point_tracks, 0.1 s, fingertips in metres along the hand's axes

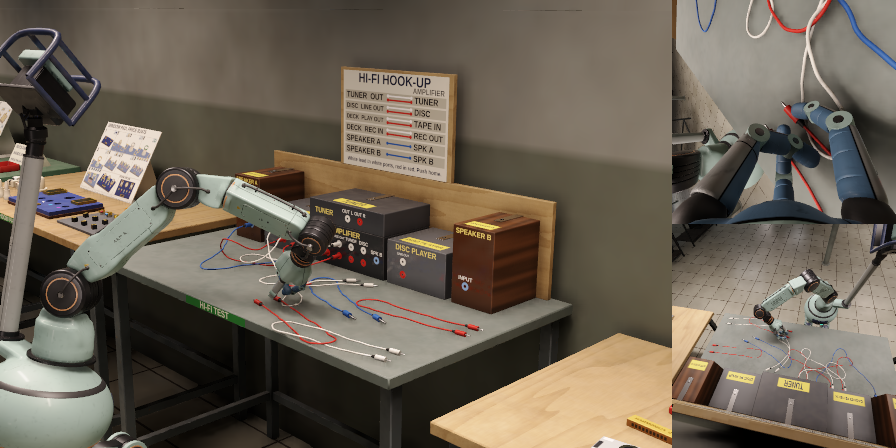R -147 167 2263, -41 55 73, 42 82 -39, 28, tips 0 29 102, 16 9 147, -17 9 146. Base. Camera 745, 0 -97 -24
0: (295.3, 263.6, 2.176)
1: (274.2, 279.9, 2.272)
2: (281.5, 295.8, 2.253)
3 thumb: (0.000, 0.029, 0.102)
4 index: (0.016, 0.009, 0.147)
5 middle: (-0.017, 0.009, 0.146)
base: (0.000, 0.000, 0.000)

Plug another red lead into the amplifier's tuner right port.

0: (291.0, 267.0, 2.192)
1: (270.5, 283.0, 2.289)
2: (277.6, 298.9, 2.270)
